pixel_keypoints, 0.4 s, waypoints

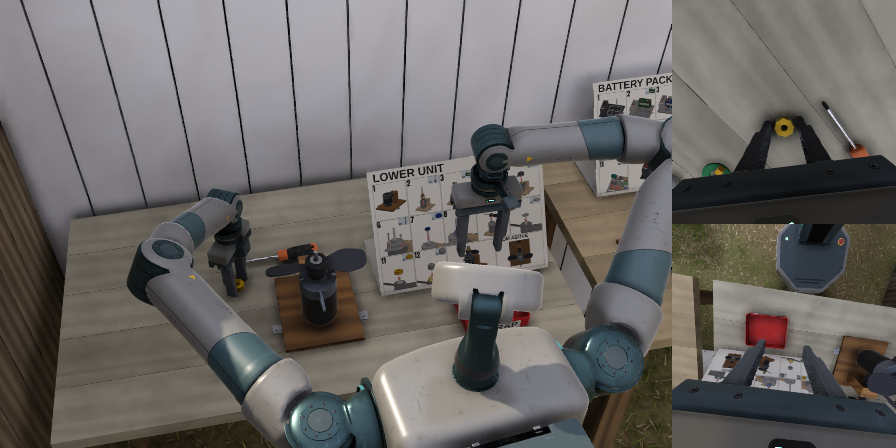R 295 46 1622, 3 71 70, -98 15 -10, 66. L -240 145 1910, 3 71 70, 35 -66 66, 44. Camera 2287, -3 -71 -70

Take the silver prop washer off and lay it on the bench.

R647468500 L395510474407550475394578475
